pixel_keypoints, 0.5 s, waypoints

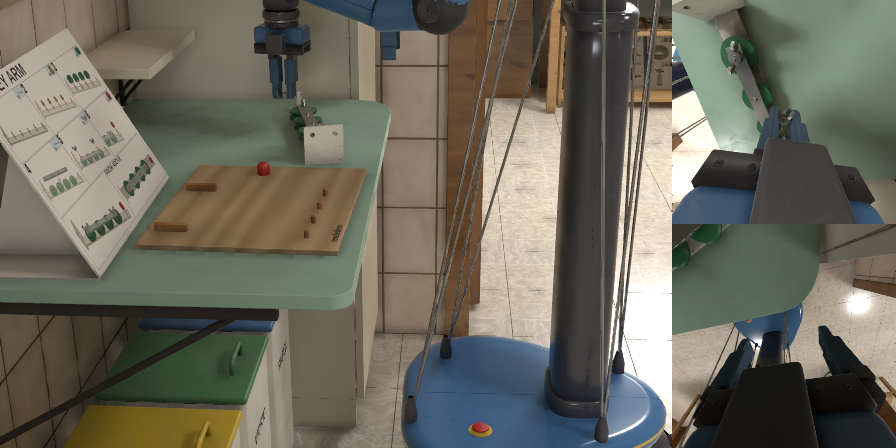R 113 -360 2194, 3 93 36, 13 -36 92, 94. L -97 -251 2014, 3 93 35, -95 -8 29, 17. Base. Camera 597, -2 -93 -36

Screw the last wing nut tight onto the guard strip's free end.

L461199561457288558471289562 B500500500
